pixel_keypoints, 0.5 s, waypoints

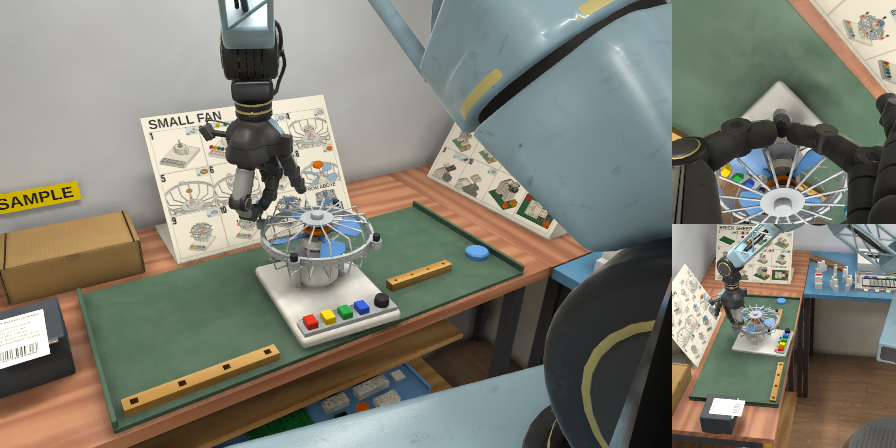R -135 -25 938, -2 86 52, 36 -48 80, 8, tips 0 -19 158, 30 100 174, 0 12 160, -30 109 170. Camera 566, 1 -89 -46

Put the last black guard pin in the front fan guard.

R421389502423484505428477499t500502499i500500500m500495498r500502499
